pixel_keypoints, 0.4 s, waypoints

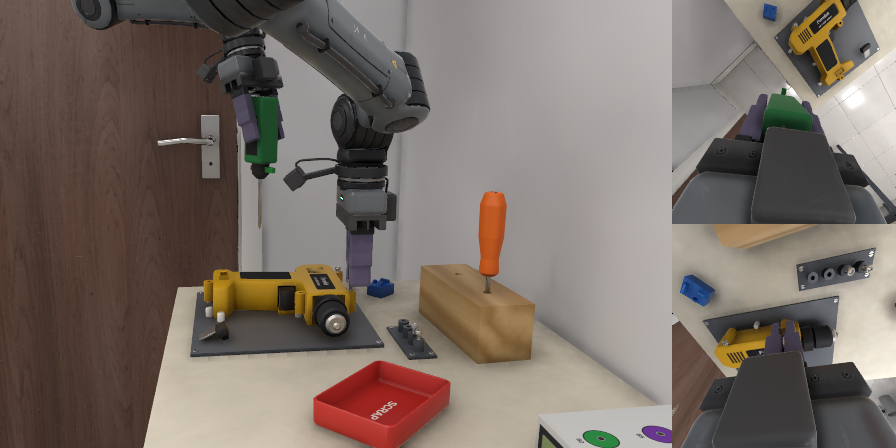R 30 70 863, -2 98 20, 18 20 -96, 8. L -119 -148 1037, 22 97 -3, -64 12 -76, 46. Base. Camera 297, 2 -98 -19

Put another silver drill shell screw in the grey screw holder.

R526416494521545489525551498 L411258500414364504439363497 B500500500
